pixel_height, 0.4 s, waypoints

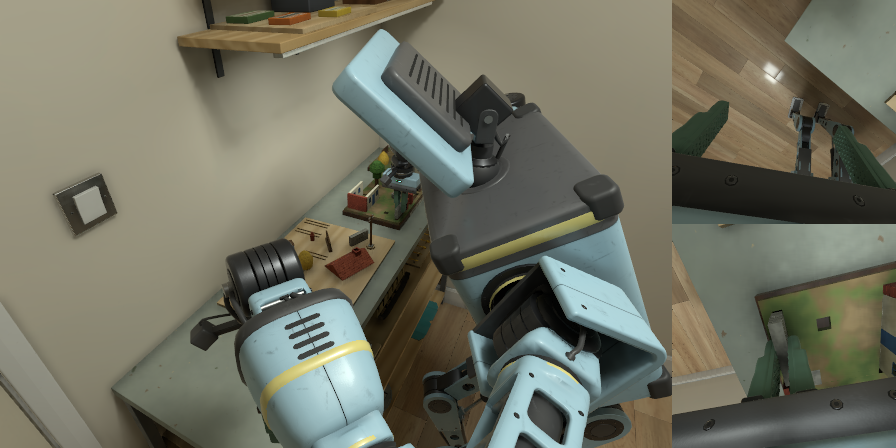R 179 688 1108, 0 100 0, -87 0 50, 10. L -88 497 332, 1 100 0, 9 0 100, 110. Base. Camera 741, -2 56 83, 100 4 0

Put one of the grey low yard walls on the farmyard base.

R399209044500500500490 B500500500
